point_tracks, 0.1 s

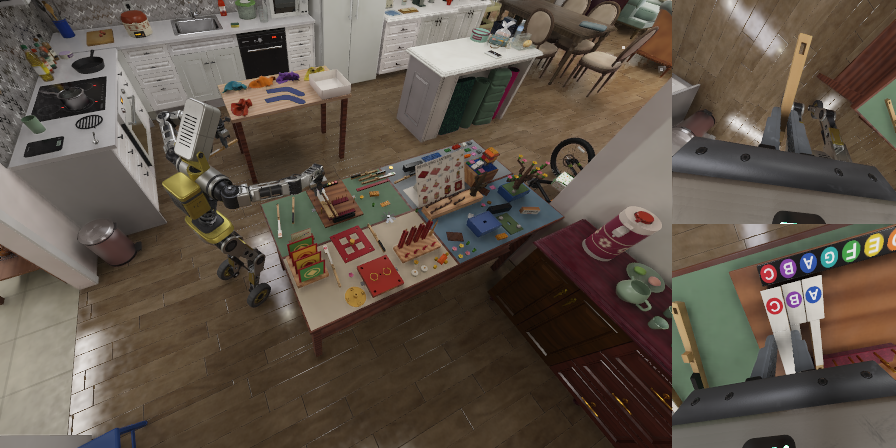R -117 -199 1829, -2 60 80, 91 -32 27, 21. L -692 -492 1750, -3 60 80, 78 51 -35, 11. Base. Camera 1407, 3 -60 -80
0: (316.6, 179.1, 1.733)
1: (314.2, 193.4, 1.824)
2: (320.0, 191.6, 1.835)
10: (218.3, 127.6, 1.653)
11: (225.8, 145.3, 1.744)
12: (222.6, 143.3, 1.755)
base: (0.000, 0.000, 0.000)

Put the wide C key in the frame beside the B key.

0: (316.6, 179.6, 1.737)
1: (315.7, 193.3, 1.830)
2: (318.6, 192.4, 1.835)
10: (218.3, 127.6, 1.653)
11: (225.2, 144.9, 1.746)
12: (223.2, 143.6, 1.753)
